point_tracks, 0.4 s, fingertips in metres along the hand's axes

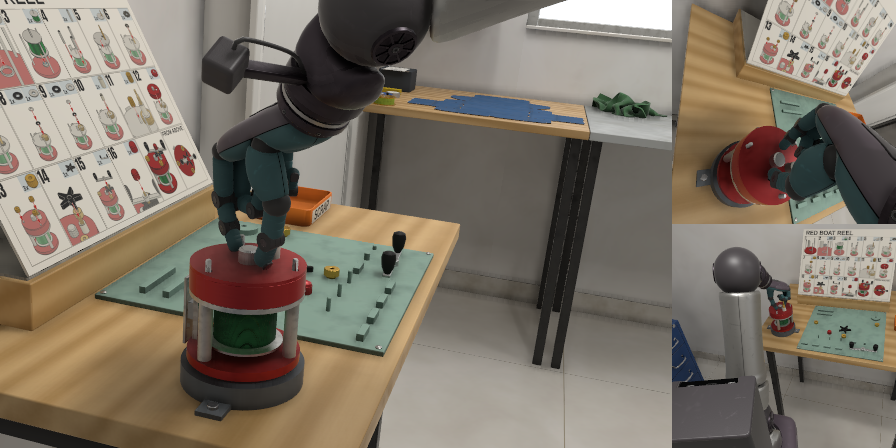R -74 17 661, -7 94 34, -65 -30 70, 15, tips 15 26 124, 15 68 126, 7 43 74, -10 40 65, -22 39 60. Base. Camera 339, 8 -95 -29
0: (253.4, 103.9, 0.621)
1: (259.8, 249.8, 0.649)
2: (236.5, 236.8, 0.673)
3 thumb: (0.015, 0.026, 0.124)
4 index: (0.015, 0.068, 0.126)
5 middle: (0.007, 0.043, 0.074)
6 ring: (-0.010, 0.040, 0.065)
7 little: (-0.022, 0.039, 0.060)
base: (0.000, 0.000, 0.000)

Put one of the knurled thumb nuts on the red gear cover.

0: (254.6, 86.1, 0.616)
1: (260.7, 233.7, 0.644)
2: (237.7, 221.4, 0.668)
4 index: (0.015, 0.067, 0.125)
5 middle: (0.006, 0.043, 0.073)
6 ring: (-0.010, 0.040, 0.066)
